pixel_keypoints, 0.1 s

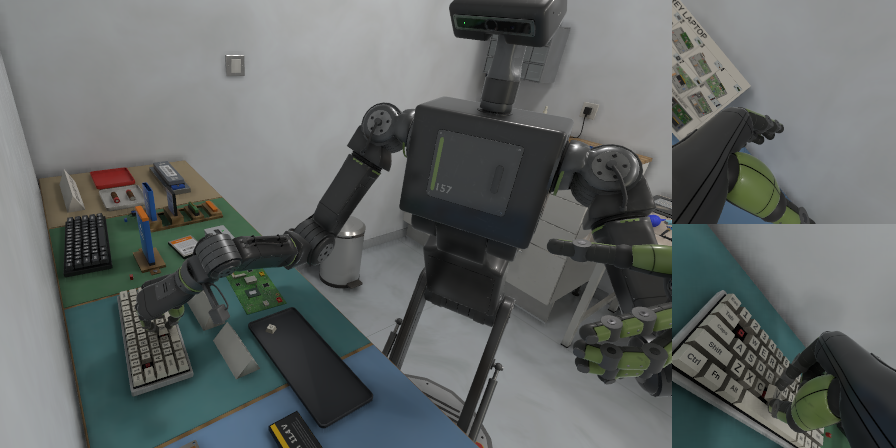R -350 205 812, -28 64 72, -89 12 -44, 3, tips 14 33 125, 16 57 126, 7 44 67, -10 41 60, -21 40 54. L 213 56 361, -97 -2 24, 21 -56 80, 96, tips 15 12 123, 21 -106 124, 4 -106 125, -13 -107 122, -28 -104 102. Base. Camera 633, 8 -88 -46

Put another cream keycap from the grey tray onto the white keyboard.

R323606501330650500321653504t501507499i501494498m500500500r500500500l500500500 L880605500722534500756669500 B500500500
